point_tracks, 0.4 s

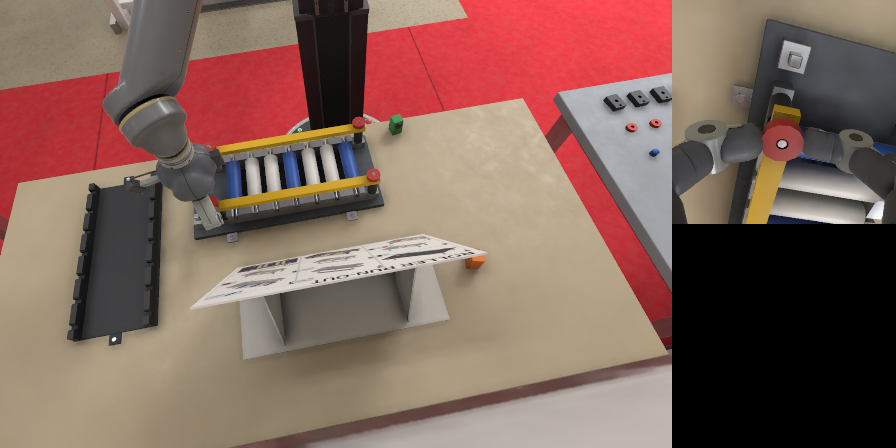R -263 -42 758, 2 42 91, -37 -84 40, 23, tips 0 -26 158, 30 94 176, 0 21 160, -30 94 176. Base. Camera 1594, -3 -44 -90
0: (189.1, 172.0, 0.650)
1: (213.6, 211.6, 0.750)
2: (208.9, 194.9, 0.767)
3: (0.000, -0.026, 0.158)
4: (0.030, 0.094, 0.176)
5: (0.000, 0.021, 0.160)
6: (-0.030, 0.094, 0.176)
base: (0.000, 0.000, 0.000)

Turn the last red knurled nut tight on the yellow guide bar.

0: (188.3, 172.3, 0.650)
1: (207.7, 208.7, 0.753)
2: (215.5, 198.1, 0.763)
3: (0.000, -0.021, 0.155)
4: (0.030, 0.095, 0.176)
5: (0.000, 0.015, 0.158)
6: (-0.030, 0.095, 0.176)
